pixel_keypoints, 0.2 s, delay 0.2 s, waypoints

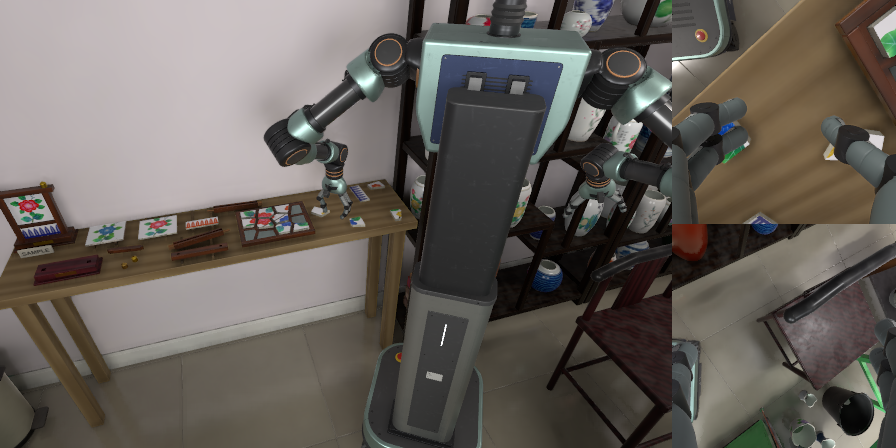R 783 -44 1290, 39 52 76, 92 -17 -35, 126, tips 0 -75 146, 12 74 147, -12 74 147. L -6 -45 1528, 0 80 60, -91 -25 34, 55, tips 0 37 145, 12 -35 147, -12 -35 146. Base. Camera 946, 0 -80 -60

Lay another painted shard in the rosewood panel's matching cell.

R758443500 L517437512505481500528478523t500500500i500500500m500500500 B500500500
